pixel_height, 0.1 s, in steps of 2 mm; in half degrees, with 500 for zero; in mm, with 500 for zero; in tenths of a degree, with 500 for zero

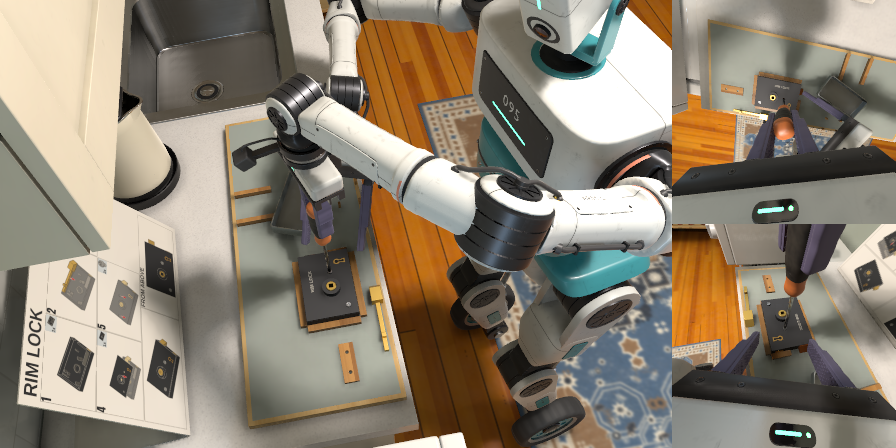R -94 949 624, -14 71 -69, -98 0 19, 90. L -103 821 578, 0 100 0, -47 0 88, 29. Base. Camera 1932, -8 82 57, 100 9 0

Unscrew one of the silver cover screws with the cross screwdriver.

R332239491500500500500 L319221554500450500472 B500500500
